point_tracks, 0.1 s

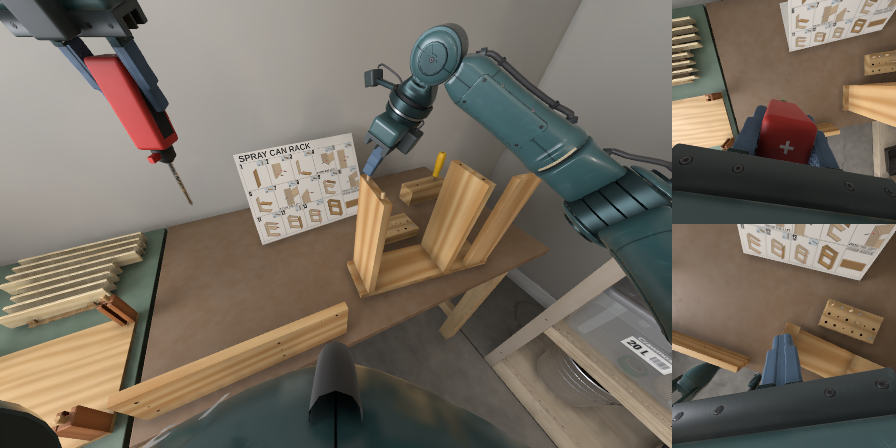R 71 -115 462, -31 52 79, 59 -55 59, 0. L -263 -165 297, 0 54 84, 100 -1 1, 42. Base. Head 0 42. Camera 569, 0 -74 -67
0: (401.4, 114.5, 0.367)
1: (367.0, 169.1, 0.456)
2: (371.8, 165.3, 0.468)
10: (34.7, -40.3, 0.196)
11: (160.1, 98.2, 0.297)
12: (113.1, 98.3, 0.296)
base: (0.000, 0.000, 0.000)
head: (-0.001, 0.734)

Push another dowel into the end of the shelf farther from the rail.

0: (397.6, 129.3, 0.385)
1: (366.1, 180.1, 0.474)
2: (370.9, 176.2, 0.486)
10: (36.7, -41.4, 0.196)
11: (157.2, 97.3, 0.297)
12: (117.8, 97.3, 0.297)
